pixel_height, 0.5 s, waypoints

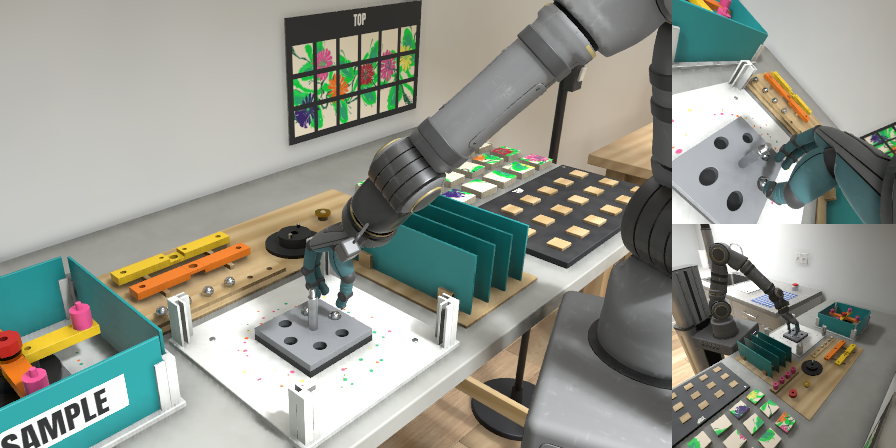R -8 430 688, 0 100 0, -68 0 73, 25, tips 13 21 104, 20 58 105, 5 59 105. Base. Camera 478, 0 43 90, 100 0 0

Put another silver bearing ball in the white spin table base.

R227254055500554500501t500500500i500500500m500500500 B500500500
